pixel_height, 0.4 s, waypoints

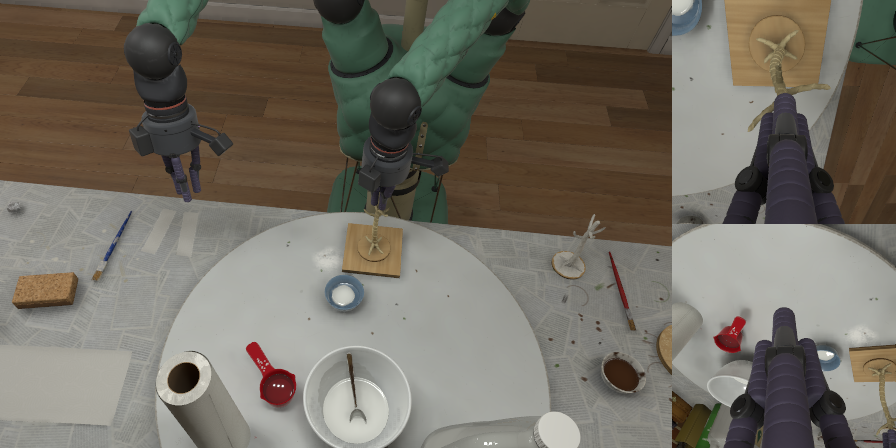R -251 719 601, 4 97 -24, -13 25 96, 19. L 89 796 640, -2 100 4, -40 -4 92, 6. Camera 966, 1 81 59, 100 -1 0

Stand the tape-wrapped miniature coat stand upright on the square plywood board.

R186188247 L379200169500500500520
